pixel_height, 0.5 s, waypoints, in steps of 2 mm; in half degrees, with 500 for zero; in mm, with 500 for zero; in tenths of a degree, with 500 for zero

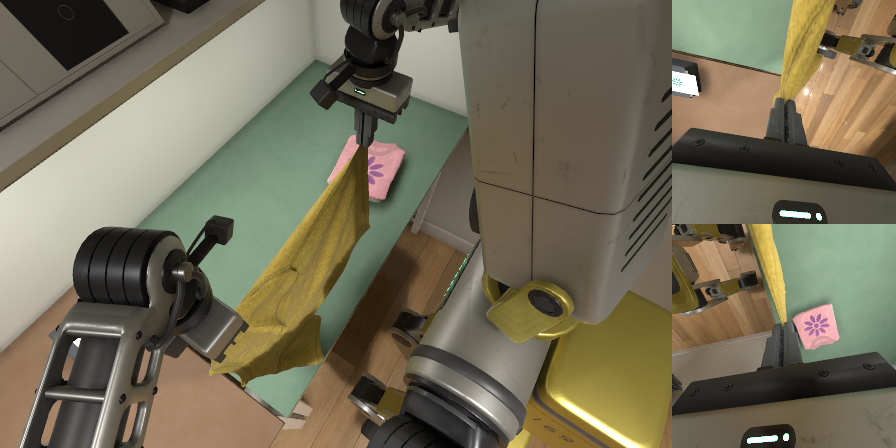R 40 414 412, 0 100 0, -84 0 55, 2. L -161 450 105, 0 100 0, 84 0 -55, 2. Base. Camera 1595, -2 86 51, 100 2 0

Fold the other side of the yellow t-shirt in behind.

R365120608500500500498 L209324590500500500501 B500500500
